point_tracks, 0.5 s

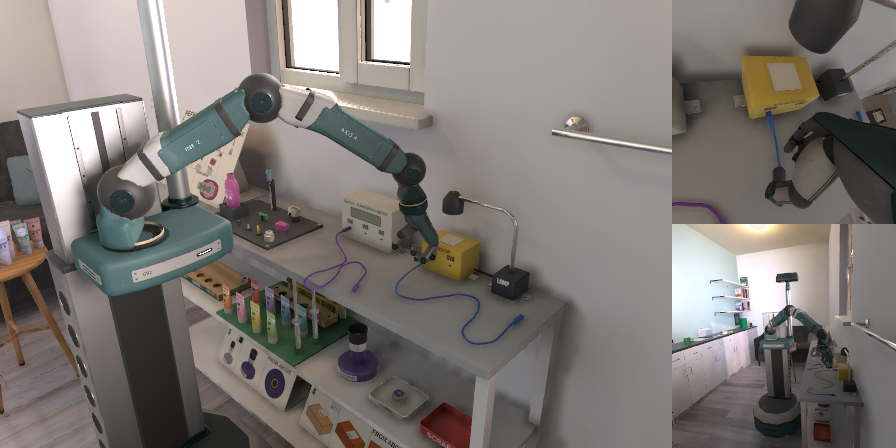R 173 84 1316, -44 76 48, 88 48 5, 14, tips 17 26 107, 17 68 108, 7 43 74. Base. Camera 674, -3 -92 -40
0: (431.9, 219.8, 1.258)
1: (399.8, 254.0, 1.315)
2: (412.1, 260.6, 1.317)
3: (0.017, 0.026, 0.107)
4: (0.017, 0.068, 0.108)
5: (0.007, 0.043, 0.074)
base: (0.000, 0.000, 0.000)

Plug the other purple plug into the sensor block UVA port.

0: (424.3, 219.0, 1.303)
1: (392.9, 257.5, 1.288)
2: (400.4, 263.0, 1.311)
4: (0.017, 0.068, 0.107)
